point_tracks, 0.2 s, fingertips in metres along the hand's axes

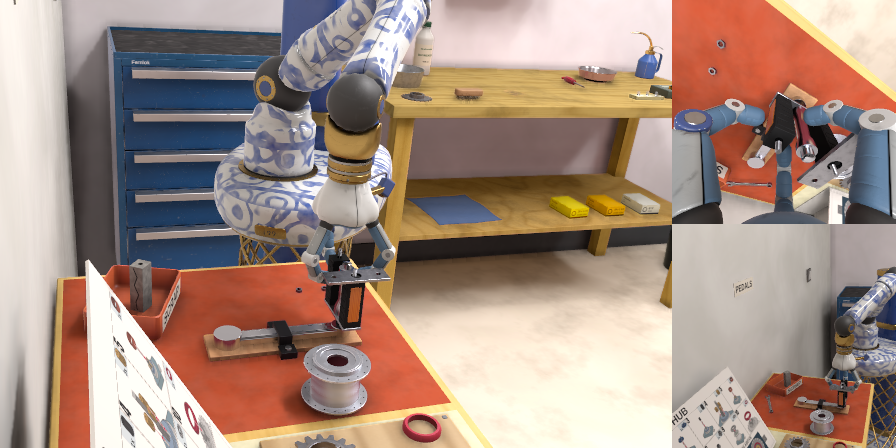R 5 74 1031, -8 92 39, 33 39 -86, 45, tips 0 -31 132, 27 15 132, -26 15 132. Base. Camera 555, 9 -92 -39
0: (345.6, 196.2, 0.985)
1: (330.7, 264.7, 1.059)
2: (346.1, 285.4, 1.003)
3 thumb: (0.000, -0.031, 0.132)
4 index: (0.027, 0.015, 0.132)
5 middle: (-0.026, 0.015, 0.132)
base: (0.000, 0.000, 0.000)

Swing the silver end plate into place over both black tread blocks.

0: (346.8, 177.8, 0.975)
1: (331.6, 248.1, 1.050)
2: (347.2, 268.4, 0.993)
3 thumb: (0.000, -0.032, 0.133)
4 index: (0.028, 0.016, 0.133)
5 middle: (-0.027, 0.016, 0.133)
